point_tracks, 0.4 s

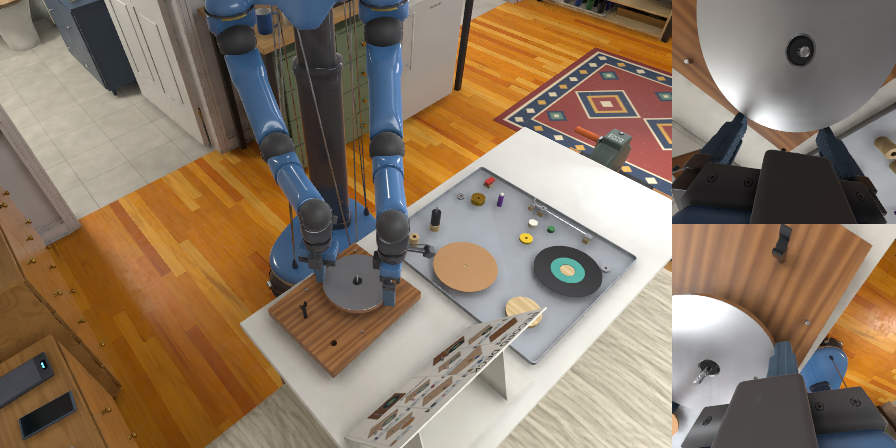R -41 137 1281, 3 71 70, -98 -12 17, 0. L 144 158 1247, 7 68 73, 20 -72 66, 94. Base. Camera 1109, -6 -68 -73
0: (317.0, 244.0, 1.197)
1: (323.4, 275.4, 1.279)
2: (316.0, 274.3, 1.283)
10: (391.3, 254.6, 1.160)
11: (393.5, 266.8, 1.284)
12: (387.8, 302.5, 1.209)
base: (0.000, 0.000, 0.000)

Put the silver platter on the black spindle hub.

0: (312.9, 242.1, 1.194)
1: (320.4, 273.7, 1.276)
2: (313.1, 272.7, 1.280)
10: (394.5, 254.5, 1.158)
11: (395.9, 266.6, 1.283)
12: (390.2, 302.4, 1.208)
